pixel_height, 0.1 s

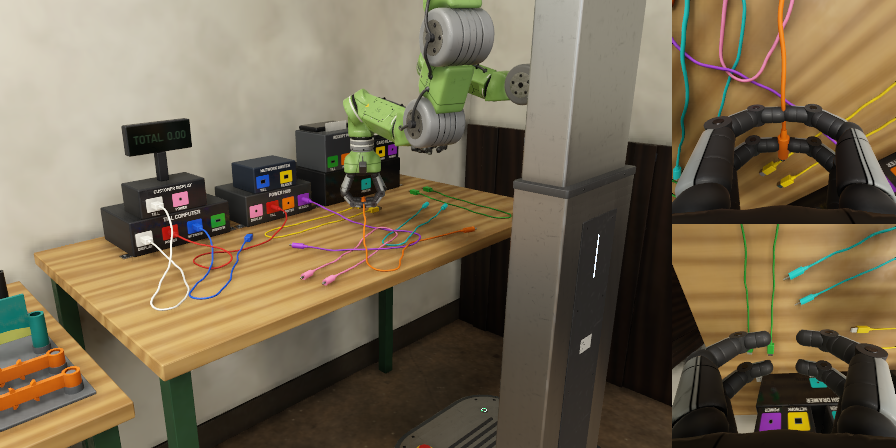R 262 332 1664, 0 100 0, -76 0 -65, 24, tips 18 -20 130, 18 20 130, -18 20 130, -18 -20 130. L 61 423 1438, 1 100 0, -100 1 6, 0, tips 20 4 129, 18 -5 129, -18 -11 128, -18 10 128. Base. Camera 477, -1 31 95, 100 2 0

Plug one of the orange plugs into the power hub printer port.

R428153145500500500501t500500500i500501500m500500500r500499500 L341207051499464502500t498476477i500534463m500535468r500464466 B500500500
